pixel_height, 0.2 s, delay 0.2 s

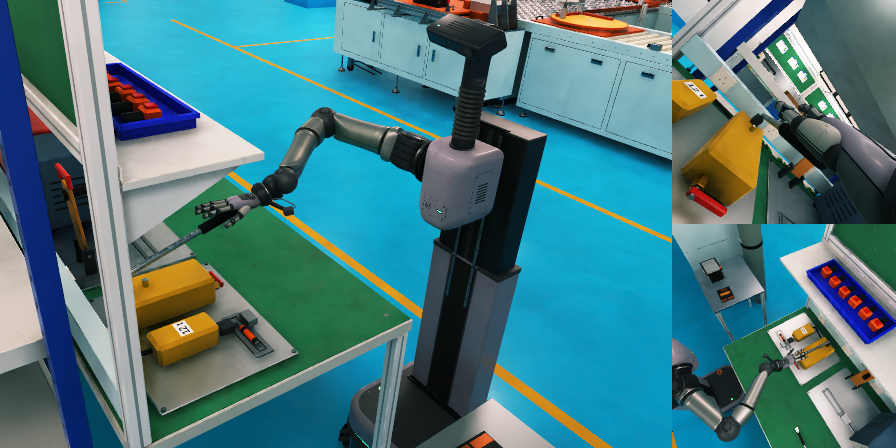R -232 770 1320, -43 86 -27, -73 -51 -45, 41, tips 58 74 73, 29 122 78, 5 132 82, -19 124 79. Camera 956, 3 49 87, 100 -7 0

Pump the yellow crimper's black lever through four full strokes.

R217215232500500500501t500500500i500500500m500500500r500500500
